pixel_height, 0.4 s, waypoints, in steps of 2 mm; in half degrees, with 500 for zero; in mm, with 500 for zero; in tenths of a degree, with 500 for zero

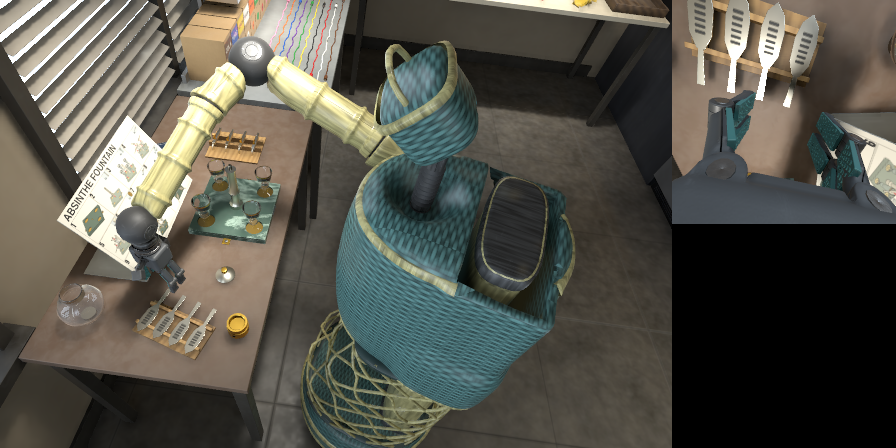R -397 1006 581, 0 100 0, -91 0 40, 80. Base. Camera 1869, 6 78 62, 100 -7 0

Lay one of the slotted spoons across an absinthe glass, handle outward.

R160286418499497501500 B500500499
